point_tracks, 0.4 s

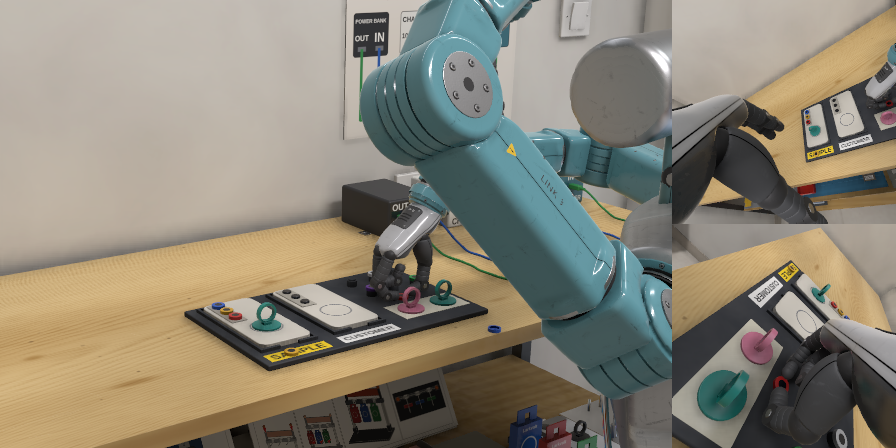R 92 110 1500, -2 96 28, -82 14 -55, 5, tips 17 31 106, 18 60 107, 6 43 73. L 125 -119 1164, -2 96 28, 86 16 -49, 96, tips 15 12 123, 21 -106 124, 4 -106 125. Base. Camera 1373, 2 -96 -28
0: (402.2, 219.1, 1.467)
1: (406.2, 298.3, 1.507)
2: (392.3, 301.6, 1.493)
3: (0.017, 0.031, 0.106)
4: (0.018, 0.060, 0.107)
5: (0.006, 0.043, 0.073)
10: (453.0, 5.3, 1.131)
11: (496.6, 121.2, 1.136)
12: (401.3, 110.1, 1.193)
13: (0.015, 0.012, 0.123)
14: (0.021, -0.106, 0.124)
15: (0.004, -0.106, 0.125)
base: (0.000, 0.000, 0.000)

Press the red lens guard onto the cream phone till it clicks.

0: (402.4, 216.0, 1.465)
1: (405.0, 295.8, 1.504)
2: (393.9, 298.3, 1.493)
3: (0.018, 0.035, 0.105)
4: (0.019, 0.057, 0.106)
5: (0.007, 0.043, 0.069)
10: (453.0, 5.2, 1.131)
11: (496.7, 121.1, 1.136)
12: (401.4, 110.0, 1.193)
